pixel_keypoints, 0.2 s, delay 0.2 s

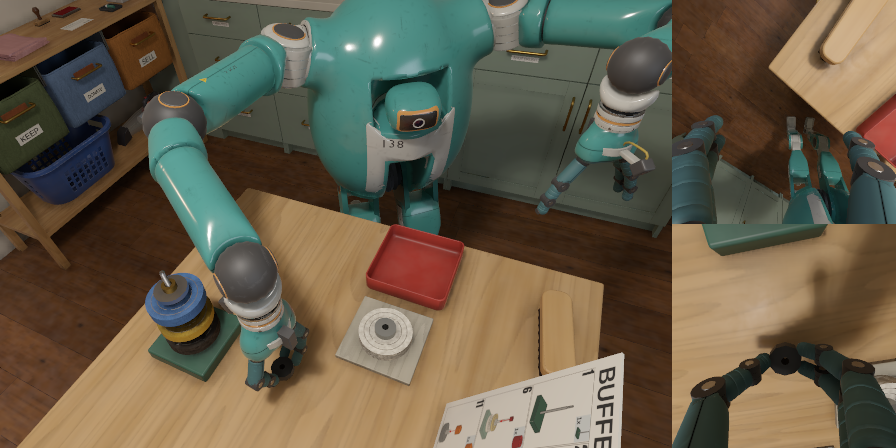R -84 220 692, 9 70 71, 53 -64 56, 26, tips 0 -22 145, 12 21 146, -12 22 146. L 421 -45 762, 8 71 70, -97 21 -10, 126, tips 0 75 145, 12 -74 147, -12 -74 147. Base. Camera 690, -8 -70 -71

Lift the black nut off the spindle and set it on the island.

R432666534440734539455715520t500510497i500492498m500493498 L770371500 B500500500
